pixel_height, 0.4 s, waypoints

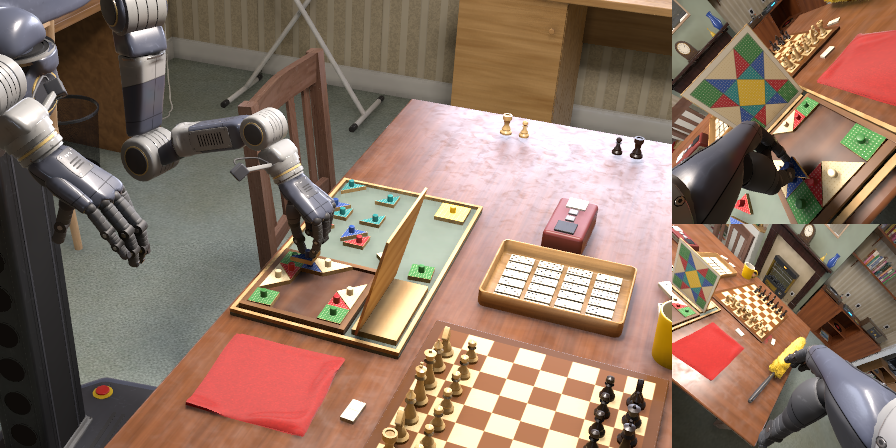R -294 662 1069, 0 100 0, 97 0 -25, 96, tips 15 -12 123, 21 106 124, 4 106 125, -13 107 122, -28 104 102. L -35 951 1524, 0 100 0, -80 0 60, 0, tips 15 -36 125, 16 -59 126, 7 -44 66, -10 -41 59, -21 -41 53. Base. Camera 1024, 1 51 86, 100 -2 0

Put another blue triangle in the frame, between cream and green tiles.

R099241362 L280265069500500500499t501493498i501507498m500500500r500500500l500500500 B500500500
